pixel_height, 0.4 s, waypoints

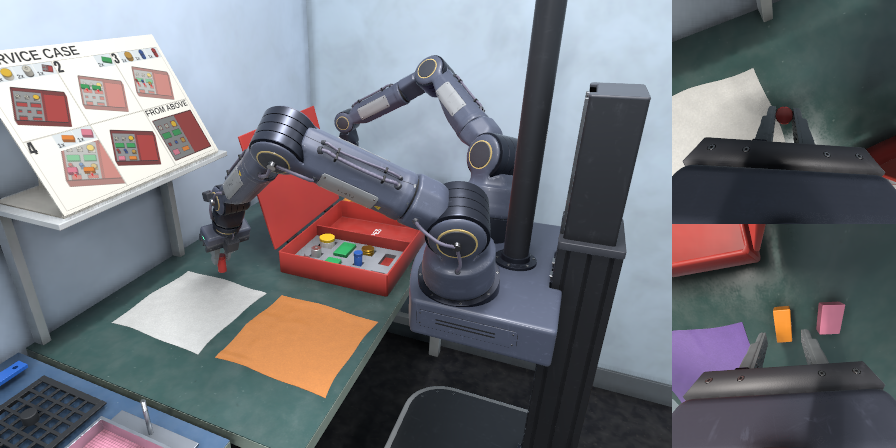R 27 589 1565, 0 100 -1, -87 0 49, 49. L -308 597 1104, -29 87 39, 80 0 59, 23. Base. Camera 657, -1 42 91, 100 3 0

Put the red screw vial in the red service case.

R348186069 L254258086500536499497 B500500500
